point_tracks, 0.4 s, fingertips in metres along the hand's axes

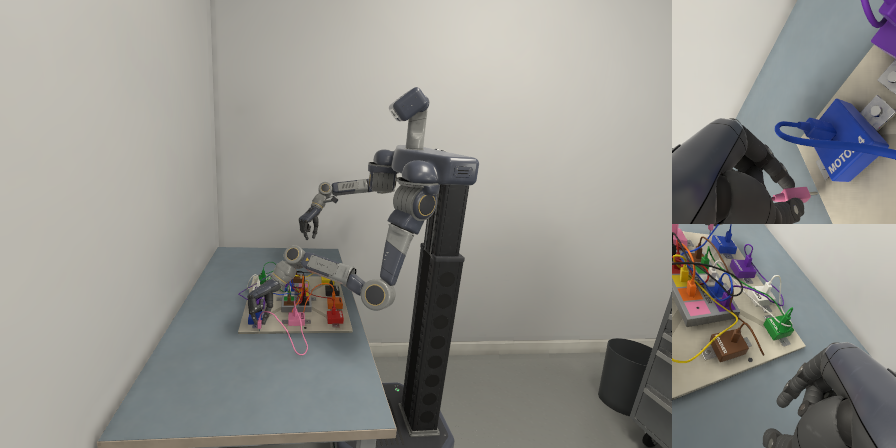R -120 59 1685, 4 99 17, -75 14 -65, 11, tips 15 29 124, 15 66 125, 6 43 74, -10 40 66, -22 39 60. L -250 314 1175, -1 99 -13, 99 3 11, 1, tips 16 -34 125, 16 -57 125, 6 -44 65, -10 -42 58, -22 -41 52. Base. Camera 1485, 5 -96 -27
0: (308.1, 210.1, 1.665)
1: (312.0, 235.0, 1.695)
2: (306.7, 236.1, 1.675)
3 thumb: (0.015, 0.029, 0.124)
4 index: (0.015, 0.066, 0.125)
5 middle: (0.006, 0.043, 0.074)
6 ring: (-0.010, 0.040, 0.066)
7 little: (-0.022, 0.039, 0.060)
10: (259.9, 282.0, 1.190)
11: (261.8, 319.3, 1.176)
12: (255.1, 319.3, 1.174)
13 thumb: (0.016, -0.034, 0.125)
14 index: (0.016, -0.057, 0.125)
15 middle: (0.006, -0.044, 0.065)
16 ring: (-0.010, -0.042, 0.058)
17 little: (-0.022, -0.041, 0.052)
base: (0.000, 0.000, 0.000)

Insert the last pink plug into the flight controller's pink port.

0: (308.2, 210.1, 1.665)
1: (312.0, 235.0, 1.695)
2: (306.7, 236.1, 1.675)
3 thumb: (0.015, 0.028, 0.124)
5 middle: (0.007, 0.043, 0.074)
6 ring: (-0.010, 0.041, 0.066)
10: (262.6, 257.6, 1.182)
11: (264.0, 294.9, 1.167)
12: (257.7, 294.8, 1.165)
13 thumb: (0.017, -0.044, 0.122)
14 index: (0.017, -0.049, 0.122)
15 middle: (0.006, -0.045, 0.064)
16 ring: (-0.010, -0.043, 0.057)
17 little: (-0.022, -0.042, 0.051)
